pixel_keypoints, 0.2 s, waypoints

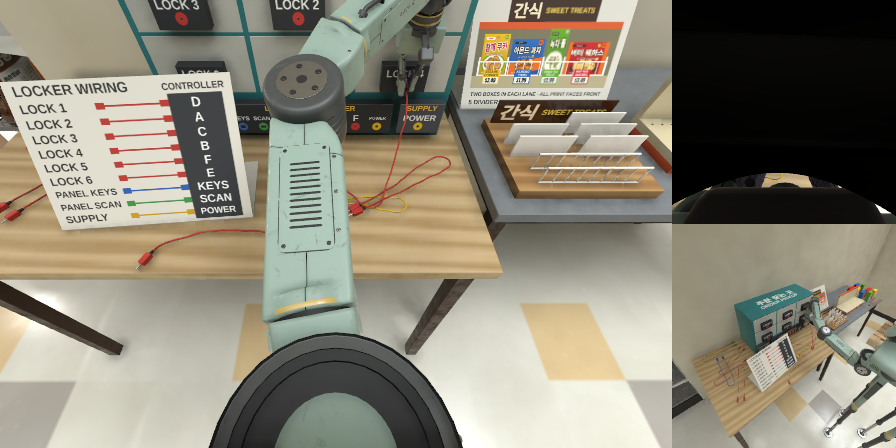R 164 -326 719, -1 40 91, 100 -2 2, 12. Base. Head 0 53. Camera 567, 0 -60 -80

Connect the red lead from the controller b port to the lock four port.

R581219507564289509572289509 B500500500
